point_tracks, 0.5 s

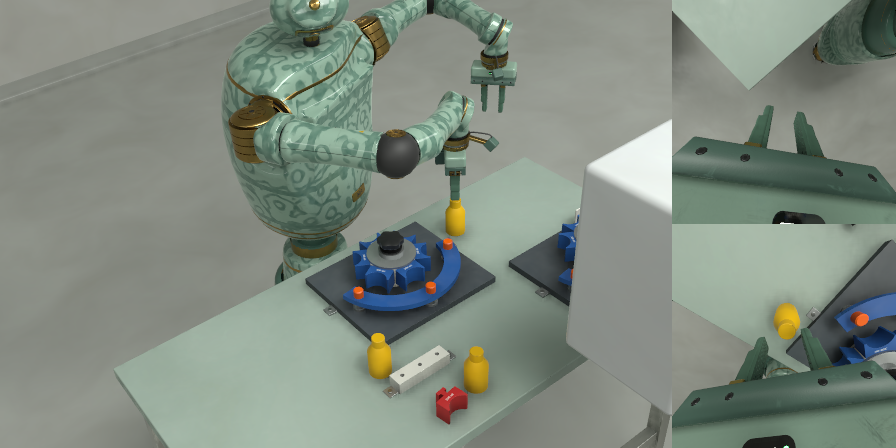R 281 -85 1983, 8 79 60, -8 61 -79, 47. L 410 -308 2195, 8 81 58, -96 -10 27, 30. Base. Camera 1244, -8 -80 -59
0: (453.7, 144.1, 1.911)
1: (453.3, 179.2, 2.010)
2: (454.1, 195.5, 1.957)
10: (493.1, 63.3, 2.125)
11: (482.1, 104.9, 2.202)
12: (501.4, 106.1, 2.188)
base: (0.000, 0.000, 0.000)

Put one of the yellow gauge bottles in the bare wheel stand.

0: (454.1, 152.5, 1.920)
1: (454.0, 187.2, 2.018)
2: (454.8, 203.6, 1.965)
10: (493.1, 63.4, 2.125)
11: (482.1, 104.9, 2.202)
12: (501.5, 106.1, 2.188)
